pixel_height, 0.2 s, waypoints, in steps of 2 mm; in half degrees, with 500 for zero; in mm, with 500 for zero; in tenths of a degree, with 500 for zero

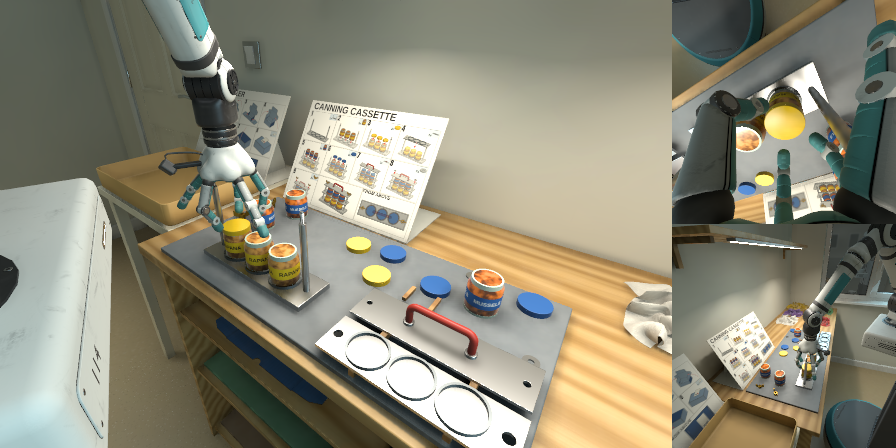R -206 318 609, 1 100 0, 52 -1 85, 67, tips 0 -41 146, 112 -36 130, 25 34 147, -25 34 147, -112 -36 129. Base. Camera 1252, 0 48 88, 100 1 0

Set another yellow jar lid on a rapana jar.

R239195489500500500499t500500500i501500499m501501500r500500500l500500500
